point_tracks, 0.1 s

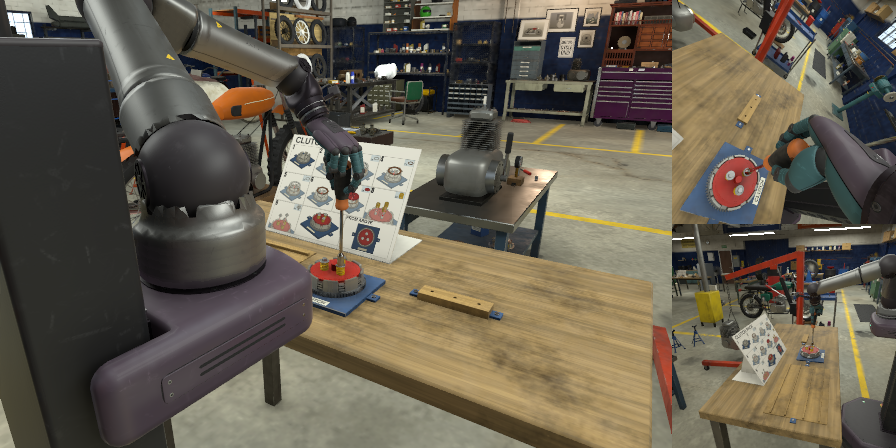R 13 -78 944, 0 93 36, 79 22 -57, 22, tips 15 28 124, 24 66 125, 6 65 125, -10 42 56, -22 42 51. Base. Camera 489, 0 -94 -34
0: (342.0, 124.3, 0.901)
1: (333.2, 182.4, 0.956)
2: (350.0, 186.1, 0.932)
3: (0.015, 0.028, 0.124)
4: (0.024, 0.066, 0.125)
5: (0.006, 0.065, 0.125)
6: (-0.010, 0.042, 0.056)
7: (-0.022, 0.042, 0.051)
base: (0.000, 0.000, 0.000)

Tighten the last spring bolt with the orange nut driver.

0: (340.6, 124.7, 0.902)
1: (338.7, 183.1, 0.955)
2: (342.0, 186.5, 0.930)
3: (0.017, 0.045, 0.119)
4: (0.023, 0.057, 0.123)
5: (0.006, 0.057, 0.122)
6: (-0.010, 0.042, 0.057)
